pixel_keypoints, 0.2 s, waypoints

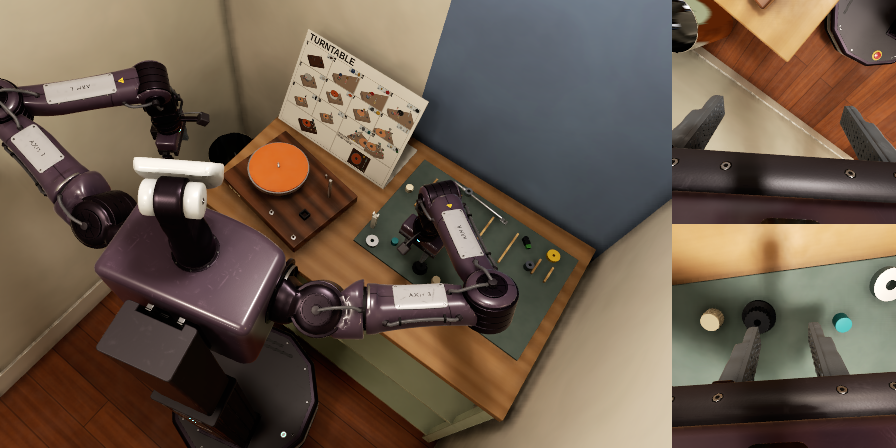R 213 75 1352, -7 47 88, -76 -60 26, 44. L -411 -182 1321, -6 47 88, -4 88 -47, 110. Base. Camera 1293, 6 -47 -88

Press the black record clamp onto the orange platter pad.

R595521506595559507574540504 L333352500339426500348366500 B500500500
